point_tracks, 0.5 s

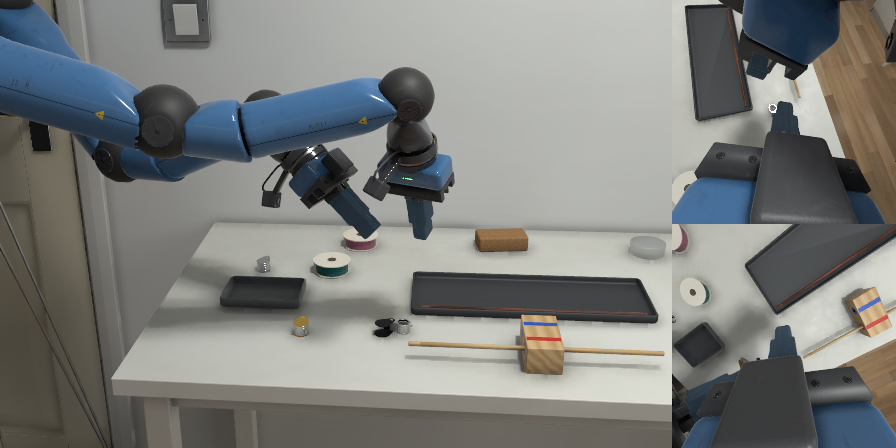R 127 5 1275, 16 77 62, 88 18 -45, 0. L 46 4 1264, 67 74 -10, -48 33 -82, 0. Camera 632, -2 -93 -36
0: (412.9, 159.8, 1.202)
1: (415.4, 225.4, 1.280)
2: (428.0, 227.8, 1.271)
10: (311.8, 165.2, 1.276)
11: (363.9, 227.7, 1.256)
12: (370.0, 223.2, 1.272)

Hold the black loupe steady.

0: (412.9, 193.4, 1.219)
1: (415.2, 256.0, 1.298)
2: (427.8, 258.7, 1.289)
10: (312.8, 196.6, 1.294)
11: (364.1, 258.7, 1.274)
12: (370.2, 253.8, 1.291)
